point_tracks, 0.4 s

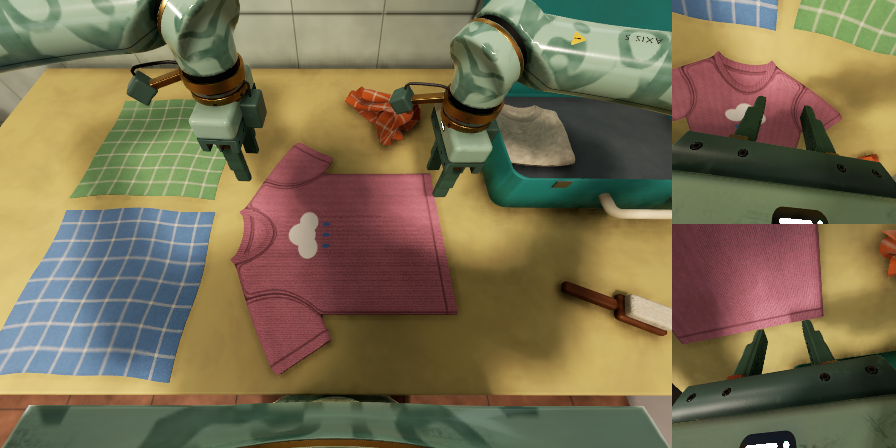R 167 -78 489, 0 50 86, -1 -86 50, 46. L -137 -99 458, 0 50 87, 7 -86 50, 46. Base. Head 0 60. Camera 1238, 0 -50 -87
0: (463.9, 116.2, 0.386)
1: (440.4, 191.9, 0.473)
2: (433.1, 160.4, 0.506)
10: (219.5, 88.9, 0.354)
11: (250.5, 142.8, 0.474)
12: (241.1, 175.3, 0.441)
base: (0.000, 0.000, 0.000)
head: (0.002, 1.048)

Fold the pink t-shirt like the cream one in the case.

0: (458.1, 129.4, 0.405)
1: (436.4, 199.7, 0.492)
2: (429.7, 168.8, 0.525)
10: (229.8, 116.8, 0.388)
11: (255.2, 159.8, 0.509)
12: (249.3, 191.4, 0.476)
head: (0.003, 1.048)
